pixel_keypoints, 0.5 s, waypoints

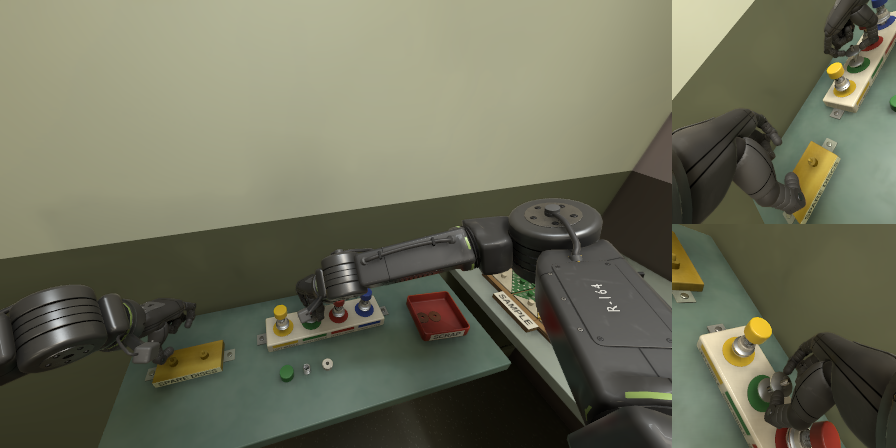R -57 193 592, 0 82 57, -62 -45 65, 14, tips 14 20 91, 14 56 92, 5 37 55, -8 35 49, -18 34 44. L -273 204 465, 0 83 56, -14 56 -82, 24, tips 13 -14 91, 14 -65 92, 5 -37 62, -8 -34 55, -18 -32 50. Base. Camera 1317, 0 -83 -56

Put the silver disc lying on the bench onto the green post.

R470576516477636522472628507t500503499i500495498m500500500r500499501l500499501 L319602501336691496353653505t500500500i500500500m500500500r500500500l500500500 B500500500
